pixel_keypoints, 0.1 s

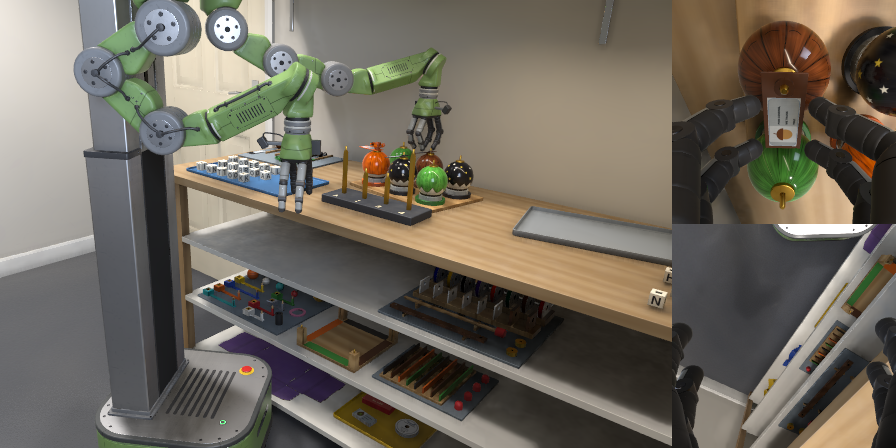R -91 -61 1272, -4 94 33, 11 -32 94, 126, tips 18 -74 147, 18 74 147, -18 74 147, -18 -74 147. L 282 -254 1782, -4 94 33, -78 18 -60, 33, tips 18 25 147, 18 -25 147, -18 -24 146, -18 25 146. Base. Camera 478, 4 -94 -33

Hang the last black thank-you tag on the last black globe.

R460382500 L581315507570372506585370507t500501500i500498500m500498500r500502500 B500500500
